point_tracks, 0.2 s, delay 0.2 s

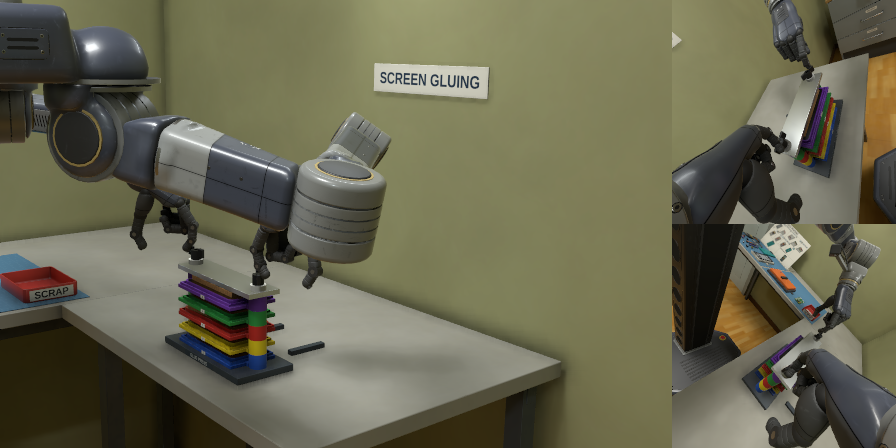R -75 81 1233, -2 98 21, -84 -13 52, 42, tips 15 8 119, 13 85 119, 6 44 74, -10 40 66, -22 40 59. L -292 37 1423, -2 98 20, -100 -4 8, 42, tips 15 -7 119, 18 -85 120, 6 -44 74, -10 -40 66, -22 -39 59. Base. Camera 500, 2 -98 -20
0: (284.8, 197.7, 1.208)
1: (301.5, 280.8, 1.217)
2: (267.7, 274.2, 1.249)
3: (0.015, 0.008, 0.119)
4: (0.013, 0.085, 0.119)
5: (0.006, 0.044, 0.074)
6: (-0.010, 0.040, 0.066)
7: (-0.022, 0.040, 0.059)
10: (163.0, 175.3, 1.399)
11: (146.7, 244.1, 1.426)
12: (182.0, 245.6, 1.420)
13: (0.015, -0.007, 0.119)
14: (0.018, -0.085, 0.120)
15: (0.006, -0.044, 0.074)
16: (-0.010, -0.040, 0.066)
17: (-0.022, -0.039, 0.059)
base: (0.000, 0.000, 0.000)

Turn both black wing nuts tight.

0: (267.6, 197.2, 1.214)
1: (284.8, 279.6, 1.225)
2: (250.6, 273.5, 1.254)
4: (0.016, 0.084, 0.119)
5: (0.006, 0.043, 0.074)
10: (179.5, 174.8, 1.407)
11: (163.3, 243.4, 1.433)
12: (198.4, 244.4, 1.431)
14: (0.015, -0.085, 0.119)
16: (-0.010, -0.040, 0.065)
17: (-0.021, -0.039, 0.059)
